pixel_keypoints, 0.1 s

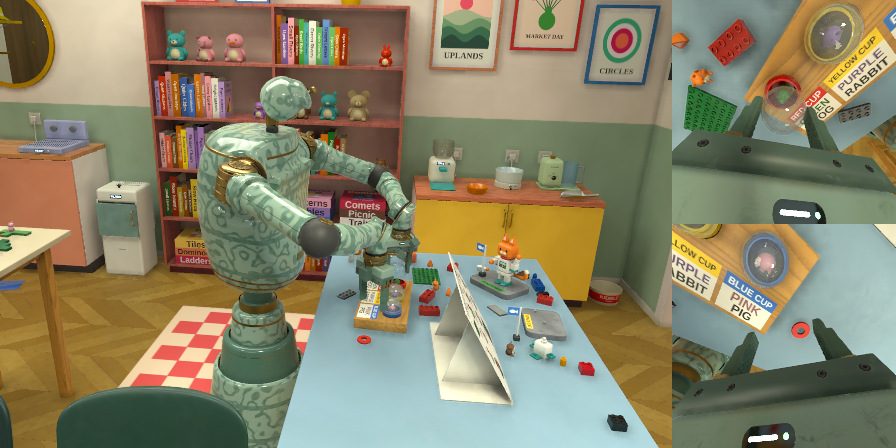R 106 222 1538, -2 95 32, 61 27 -74, 77. L 203 152 1771, -3 92 38, -98 6 -21, 58. Base. Camera 1590, 2 -94 -33

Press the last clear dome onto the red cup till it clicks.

R538556500525604500547623500 L562518500551569501570566500 B500500500
